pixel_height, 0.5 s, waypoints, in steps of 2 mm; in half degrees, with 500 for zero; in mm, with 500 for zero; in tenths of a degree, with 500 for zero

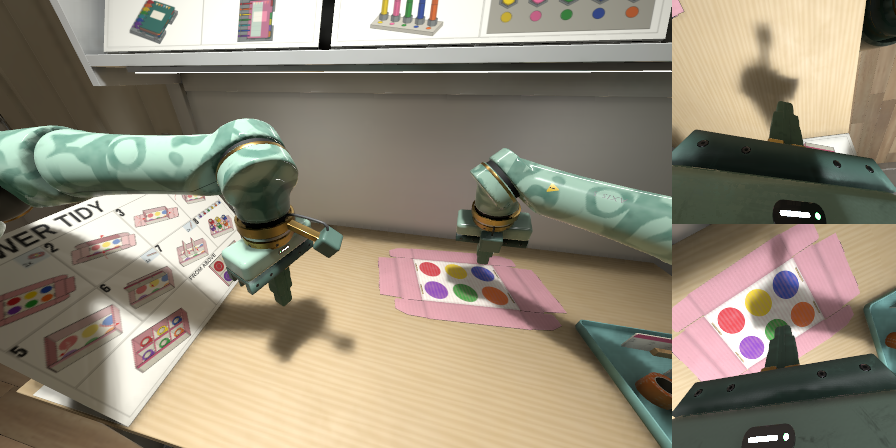R 319 330 366, 29 94 18, 87 -19 -45, 0. L -84 289 232, 1 100 1, -58 1 -81, 0. Base. Camera 1238, 0 55 83, 100 0 0

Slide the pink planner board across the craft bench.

R482256454500500500501 L282294475500500500501 B494455541
